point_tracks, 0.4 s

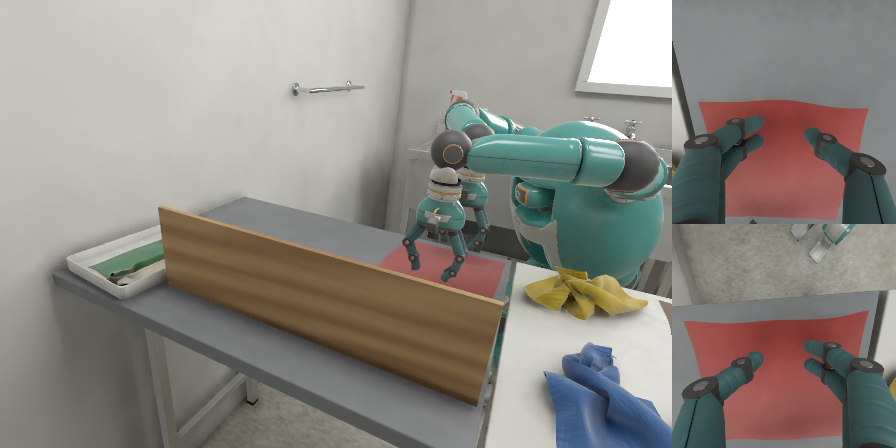R 293 36 933, -6 93 37, 88 23 -42, 45, tips 0 -32 146, 12 30 147, -12 30 147. L 191 87 778, -6 93 37, -88 -23 43, 45, tips 0 32 146, 12 -30 147, -12 -30 147. Base. Camera 425, 5 -92 -38
0: (466.9, 190.1, 0.888)
1: (444.0, 234.8, 0.947)
2: (471.3, 241.4, 0.920)
3: (0.000, -0.032, 0.146)
4: (0.012, 0.030, 0.147)
5: (-0.012, 0.030, 0.147)
10: (440.1, 209.9, 0.734)
11: (415.0, 262.0, 0.792)
12: (446.8, 270.9, 0.765)
13: (0.000, 0.032, 0.146)
14: (0.012, -0.030, 0.147)
15: (-0.012, -0.030, 0.147)
base: (0.000, 0.000, 0.000)

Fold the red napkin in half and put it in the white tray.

0: (461.0, 197.9, 0.904)
1: (439.9, 241.6, 0.963)
2: (466.8, 247.8, 0.935)
3: (0.000, -0.031, 0.146)
10: (436.9, 223.8, 0.744)
11: (413.3, 274.5, 0.803)
12: (444.9, 283.2, 0.775)
13: (0.000, 0.031, 0.146)
